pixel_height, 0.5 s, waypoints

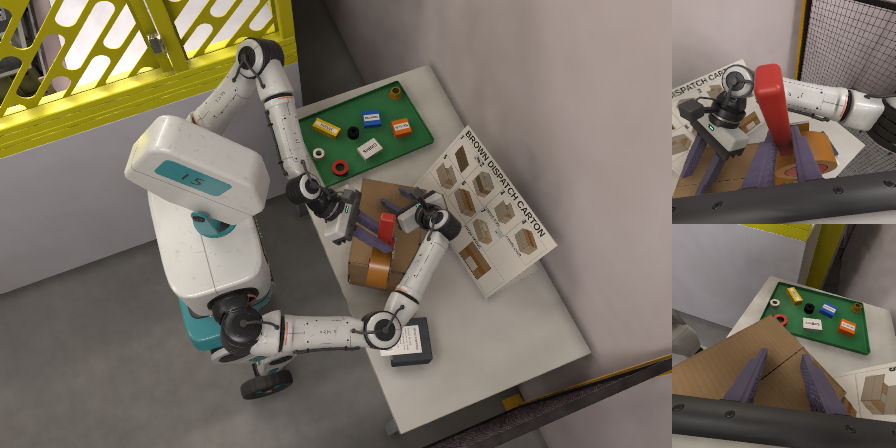R 146 1454 686, -40 68 61, 83 -1 55, 52. L 107 1276 483, 74 63 -24, -20 -14 -97, 22. Base. Camera 1664, -1 92 38, 100 1 0

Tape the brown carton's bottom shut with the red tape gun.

R392198202498500499500 L389225381498500501490 B500500500
